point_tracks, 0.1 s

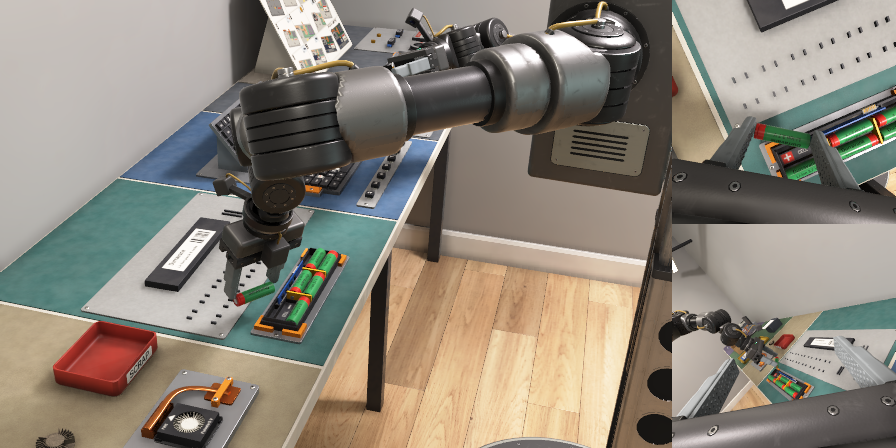R 75 -260 1510, -78 35 -52, -56 -2 83, 110. L -125 85 1270, -22 71 67, 79 -28 55, 64. Camera 745, 2 -88 -48
0: (426.5, 59.5, 1.572)
1: (400.1, 71.4, 1.456)
2: (356.1, 80.6, 1.564)
10: (264.3, 223.3, 1.189)
11: (274.5, 271.6, 1.293)
12: (227.1, 289.5, 1.247)

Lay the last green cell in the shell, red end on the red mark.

0: (426.6, 59.4, 1.572)
1: (400.2, 71.4, 1.456)
2: (356.1, 80.6, 1.564)
10: (287.5, 220.1, 1.199)
11: (281.9, 269.6, 1.298)
12: (251.7, 291.3, 1.244)
